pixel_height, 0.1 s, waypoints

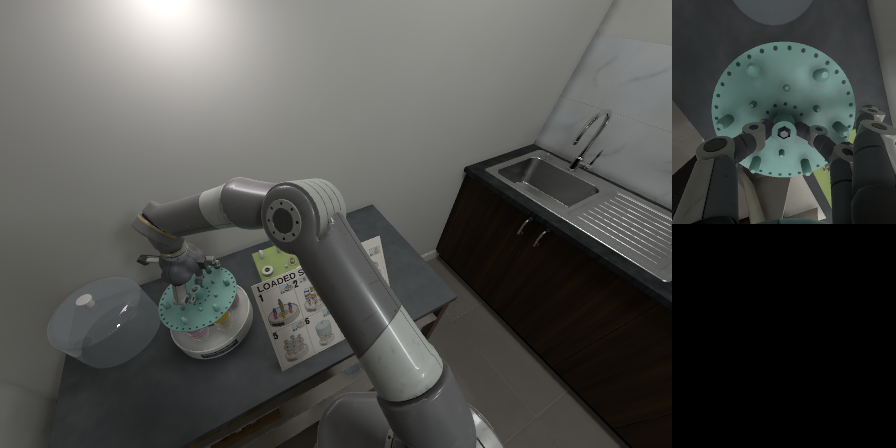R -416 697 430, -9 100 1, 3 0 100, 23, tips 0 -24 176, 30 105 172, 0 22 177, -30 95 176. Base. Camera 906, 0 70 71, 100 0 0

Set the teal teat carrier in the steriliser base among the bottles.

R194289210500501499506t500496500i500501499m500503500r500500500 B500500500
